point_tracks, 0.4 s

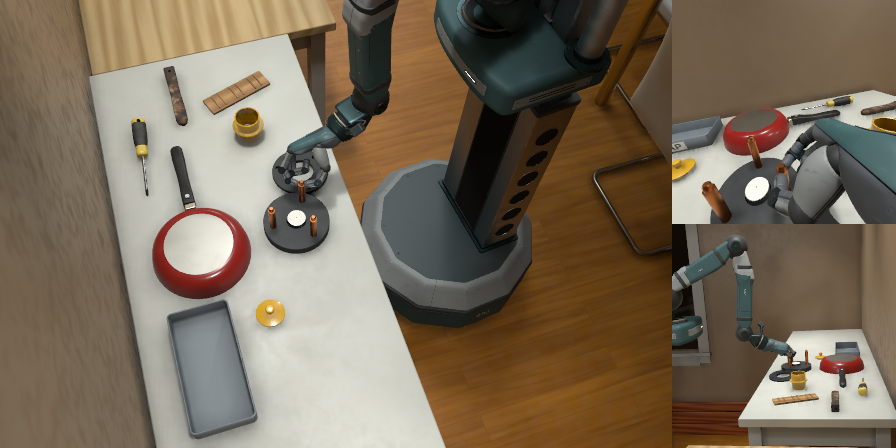R -74 -73 1451, -15 97 21, -98 -17 10, 2, tips 17 34 107, 18 58 109, 7 45 63. Base. Camera 1293, 2 -50 -87
0: (307.6, 130.2, 1.426)
1: (304.8, 188.6, 1.450)
2: (294.3, 186.8, 1.452)
3: (0.017, 0.034, 0.107)
4: (0.018, 0.058, 0.109)
5: (0.007, 0.045, 0.063)
base: (0.000, 0.000, 0.000)

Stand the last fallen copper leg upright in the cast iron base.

0: (307.6, 131.0, 1.427)
1: (304.2, 189.2, 1.452)
2: (294.8, 187.6, 1.454)
3: (0.019, 0.052, 0.095)
4: (0.023, 0.039, 0.096)
